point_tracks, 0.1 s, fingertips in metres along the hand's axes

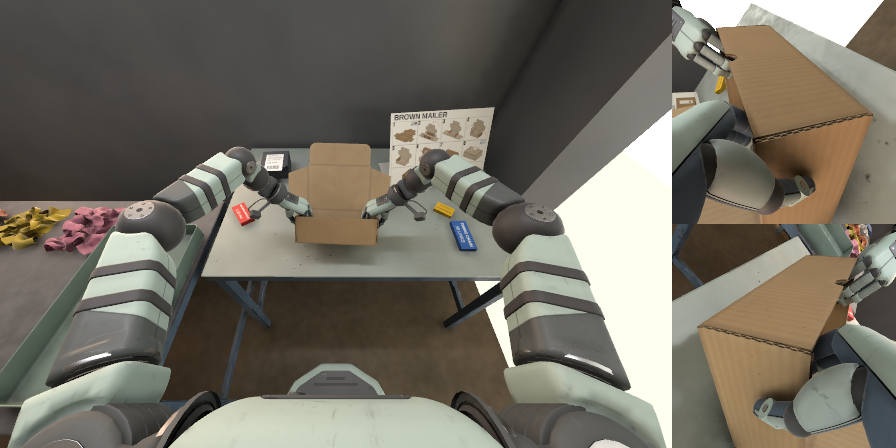R 122 2 716, 0 62 79, -100 0 0, 12, tips 13 27 105, 18 50 106, 4 53 105, -10 53 102. L -114 -4 718, 0 61 79, -100 -1 1, 11, tips 13 -26 105, 18 -49 106, 3 -51 105, -10 -51 102. Base. Head 0 52. Camera 1464, 0 -61 -79
0: (378.9, 197.1, 0.622)
1: (378.2, 223.7, 0.716)
2: (368.1, 223.7, 0.716)
3 thumb: (0.013, 0.027, 0.105)
4 index: (0.018, 0.050, 0.106)
5 middle: (0.004, 0.053, 0.105)
6 ring: (-0.010, 0.053, 0.102)
10: (293.9, 195.4, 0.623)
11: (294.5, 221.7, 0.718)
12: (304.3, 221.8, 0.718)
13 thumb: (0.013, -0.026, 0.105)
14 index: (0.018, -0.049, 0.106)
15 middle: (0.003, -0.051, 0.105)
16 ring: (-0.010, -0.051, 0.102)
base: (0.000, 0.000, 0.000)
head: (0.001, 0.908)

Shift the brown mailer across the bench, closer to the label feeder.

0: (378.9, 197.1, 0.622)
1: (376.8, 223.7, 0.716)
2: (369.5, 223.7, 0.716)
3 thumb: (0.013, 0.032, 0.105)
4 index: (0.018, 0.044, 0.106)
5 middle: (0.004, 0.049, 0.105)
6 ring: (-0.010, 0.049, 0.102)
10: (294.0, 195.4, 0.623)
11: (295.3, 221.7, 0.718)
12: (303.6, 221.8, 0.718)
13 thumb: (0.013, -0.025, 0.105)
14 index: (0.018, -0.042, 0.106)
15 middle: (0.003, -0.046, 0.105)
16 ring: (-0.010, -0.046, 0.102)
